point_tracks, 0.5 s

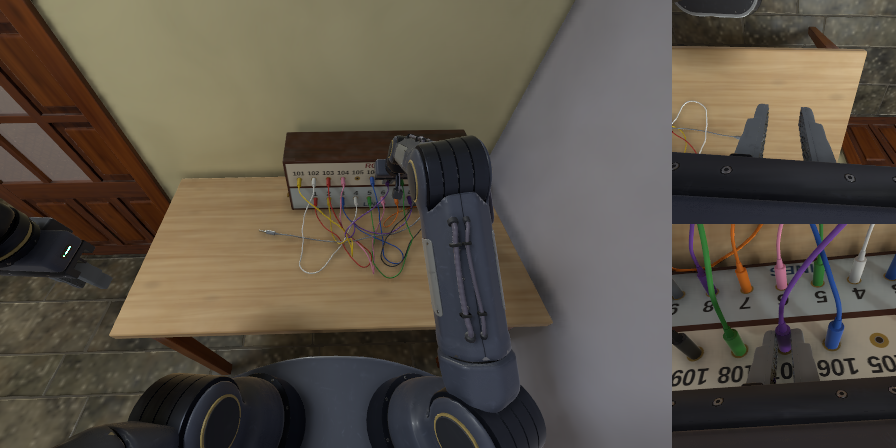R 168 -143 880, -1 15 99, -100 2 -2, 13. L -387 88 425, 1 53 85, -100 -3 3, 29. Base. Head 0 52. Camera 772, 0 -61 -79
0: (395.1, 165.7, 0.762)
1: (391.6, 179.0, 0.880)
2: (381.5, 179.2, 0.880)
10: (10.6, 243.7, 0.324)
11: (73.8, 278.5, 0.426)
12: (103.9, 279.8, 0.425)
base: (0.000, 0.000, 0.000)
head: (0.001, 0.909)

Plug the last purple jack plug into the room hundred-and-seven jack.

0: (394.5, 162.7, 0.767)
1: (389.1, 175.7, 0.886)
2: (383.0, 175.8, 0.885)
10: (9.9, 244.2, 0.323)
11: (73.3, 279.0, 0.426)
12: (103.5, 280.2, 0.424)
